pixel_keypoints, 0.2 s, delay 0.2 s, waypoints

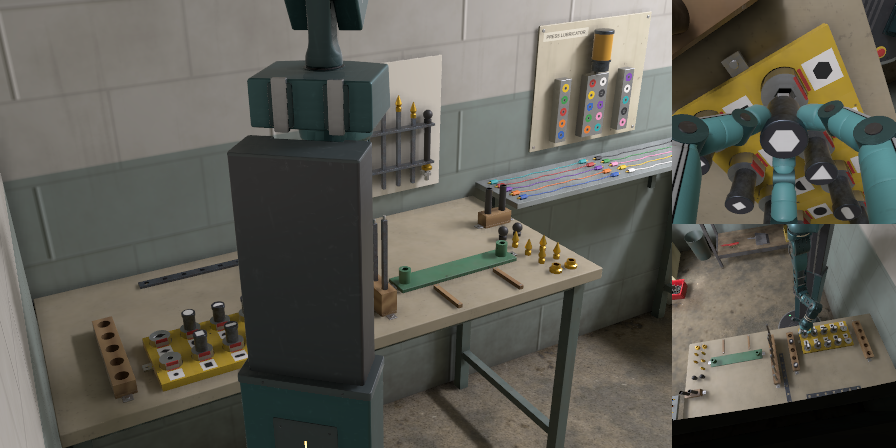R -112 188 1736, 3 91 41, -56 36 -75, 23, tips 0 -20 152, 17 10 152, -17 10 152. Base. Camera 990, -3 -91 -42

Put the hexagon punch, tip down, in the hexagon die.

R450552501457613498450621504t500524487i470481479m529483479 B499500500
